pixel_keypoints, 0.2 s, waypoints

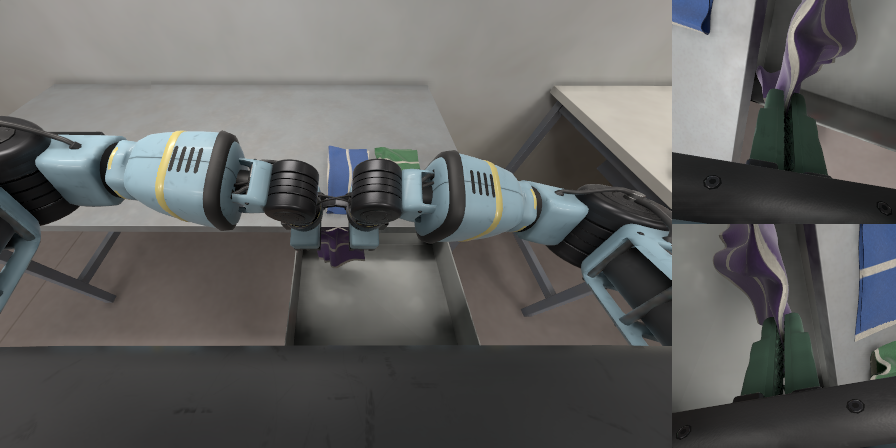R 42 20 523, -7 30 95, 0 -95 31, 4. L -46 18 523, 7 29 95, -1 96 -29, 3. Base. Head 0 55. Camera 1308, 0 -57 -82

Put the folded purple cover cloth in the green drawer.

R526506552517526550517516543 L470506554479525550480515544 B500500500 E500500
